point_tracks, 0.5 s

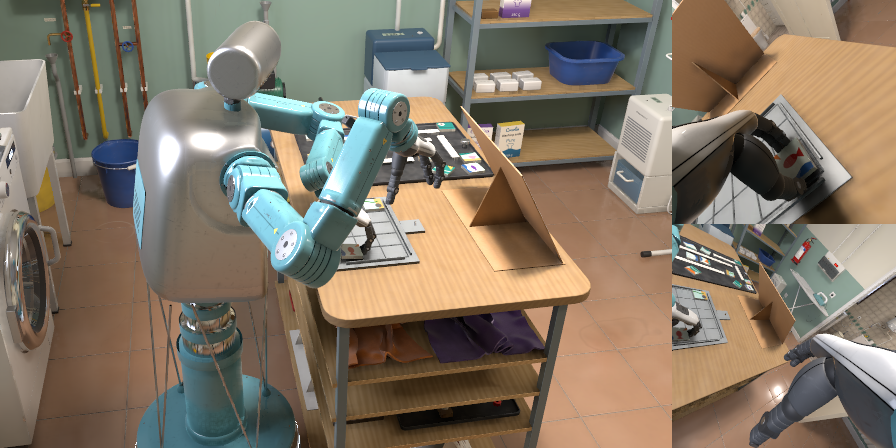R 147 -67 1450, -2 86 51, 75 -33 57, 96, tips 15 -12 123, 21 106 124, 4 106 125. L 37 60 1876, -13 86 50, -97 -1 -24, 50, tips 15 -14 124, 24 -80 125, 6 -79 125. Base. Camera 1050, 2 -86 -52
0: (415.8, 131.0, 1.388)
1: (389.7, 197.4, 1.417)
2: (431.6, 179.4, 1.483)
3: (0.015, -0.012, 0.123)
4: (0.021, 0.106, 0.124)
5: (0.004, 0.106, 0.125)
10: (356.7, 205.1, 1.817)
11: (336.2, 246.9, 1.868)
12: (363.4, 247.0, 1.884)
13: (0.015, -0.014, 0.124)
14: (0.024, -0.080, 0.125)
15: (0.006, -0.079, 0.125)
base: (0.000, 0.000, 0.000)

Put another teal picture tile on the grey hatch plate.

0: (415.7, 130.9, 1.388)
1: (389.6, 197.3, 1.417)
2: (431.5, 179.3, 1.483)
10: (356.5, 206.5, 1.819)
11: (339.0, 248.3, 1.872)
12: (360.5, 248.3, 1.885)
13: (0.015, -0.024, 0.123)
14: (0.023, -0.075, 0.125)
15: (0.006, -0.074, 0.124)
